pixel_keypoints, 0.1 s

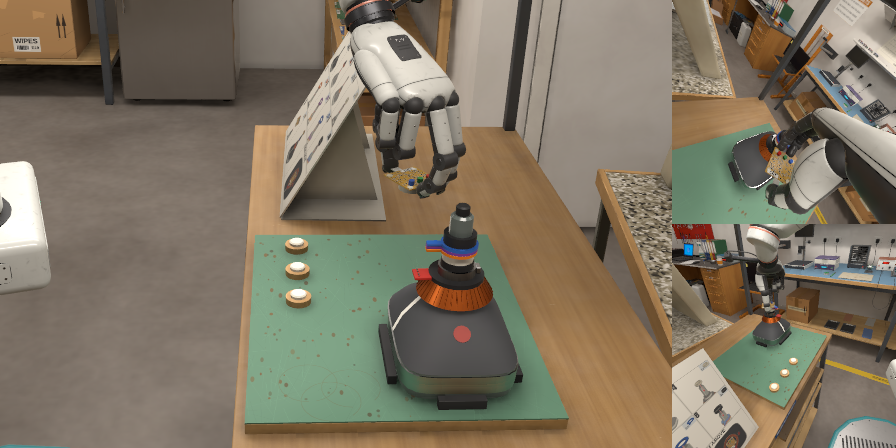R 101 -71 1152, -4 89 46, 59 39 -71, 62, tips 21 24 177, 34 107 178, 8 107 178, -14 59 84, -30 58 76. Base. Camera 720, 3 -89 -46

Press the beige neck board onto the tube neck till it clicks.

R588281488561401482600425495t501505500i500498500m500498500r500500500l501500500
